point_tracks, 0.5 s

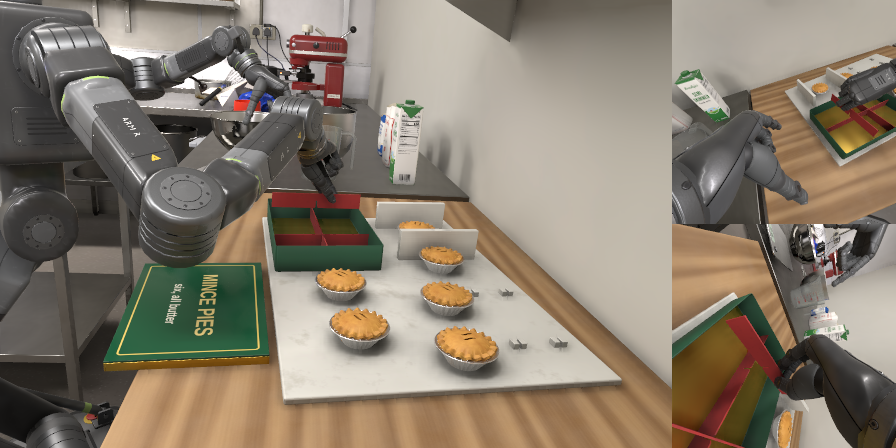R -12 -57 1030, 44 78 45, -19 -41 89, 0, tips 15 41 124, 24 54 126, 6 54 125, -10 41 60, -22 41 54. L -148 -237 1196, -3 99 -10, -99 -4 -10, 72, tips 16 12 123, 16 -106 124, 6 -44 75, -10 -40 66, -22 -39 60. Base. Camera 375, 7 -94 -33
0: (301.0, 143.5, 0.977)
1: (329.9, 196.2, 1.021)
2: (328.1, 192.7, 1.039)
3: (0.015, 0.041, 0.124)
4: (0.024, 0.054, 0.126)
5: (0.006, 0.054, 0.125)
6: (-0.010, 0.041, 0.060)
7: (-0.022, 0.041, 0.054)
10: (273.3, 71.0, 1.208)
11: (251.2, 119.7, 1.191)
12: (290.9, 122.0, 1.201)
13: (0.016, 0.012, 0.123)
14: (0.016, -0.106, 0.124)
15: (0.006, -0.044, 0.075)
16: (-0.010, -0.040, 0.066)
17: (-0.022, -0.039, 0.060)
base: (0.000, 0.000, 0.000)

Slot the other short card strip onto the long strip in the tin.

0: (300.3, 156.6, 0.985)
1: (329.5, 208.2, 1.029)
2: (327.7, 204.6, 1.047)
3: (0.016, 0.047, 0.123)
4: (0.023, 0.050, 0.124)
5: (0.006, 0.052, 0.124)
6: (-0.010, 0.042, 0.060)
7: (-0.021, 0.041, 0.053)
10: (273.3, 71.0, 1.208)
11: (251.3, 119.7, 1.191)
12: (290.9, 122.0, 1.200)
13: (0.015, 0.012, 0.123)
16: (-0.010, -0.040, 0.067)
17: (-0.021, -0.039, 0.060)
